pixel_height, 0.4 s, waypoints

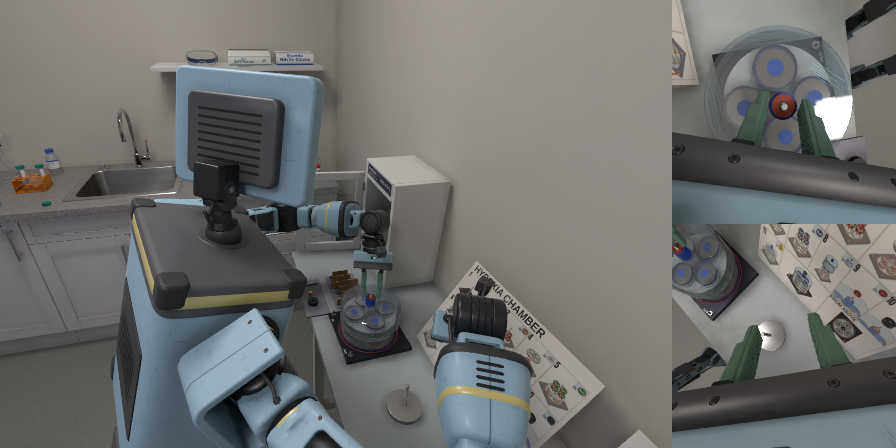R 257 558 531, 16 81 56, 96 1 -29, 50. L 118 690 834, -3 90 -43, -99 2 11, 31. Base. Camera 850, 1 49 87, 100 -2 0

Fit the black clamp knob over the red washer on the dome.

R456339291 L370290165501500500503
